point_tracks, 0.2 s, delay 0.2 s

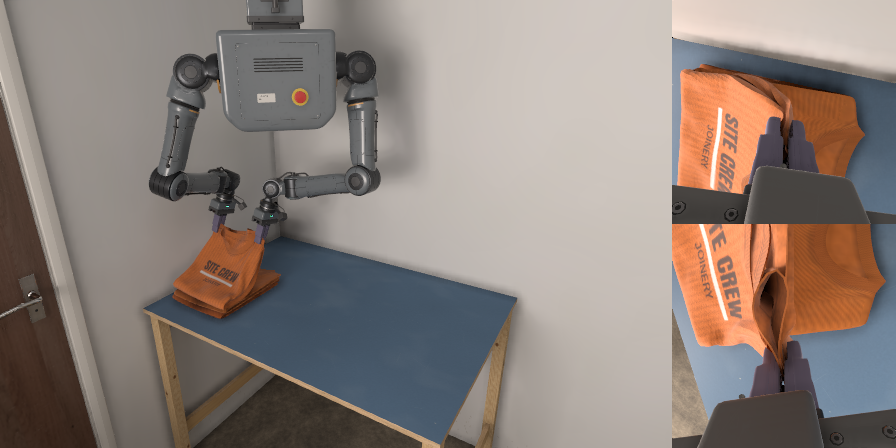R -288 60 1703, -29 92 27, 52 -9 85, 8. L -478 19 1814, -29 92 27, 52 -8 85, 8. Base. Camera 892, -1 -93 -37
0: (266.6, 209.3, 1.671)
1: (256.2, 239.2, 1.692)
2: (261.1, 238.4, 1.715)
10: (222.9, 199.9, 1.781)
11: (218.8, 227.3, 1.826)
12: (213.5, 228.0, 1.802)
base: (0.000, 0.000, 0.000)

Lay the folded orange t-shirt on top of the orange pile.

0: (268.2, 210.1, 1.679)
1: (257.6, 239.9, 1.698)
2: (262.3, 239.2, 1.721)
10: (224.4, 200.6, 1.790)
11: (219.7, 228.1, 1.832)
12: (215.0, 228.6, 1.809)
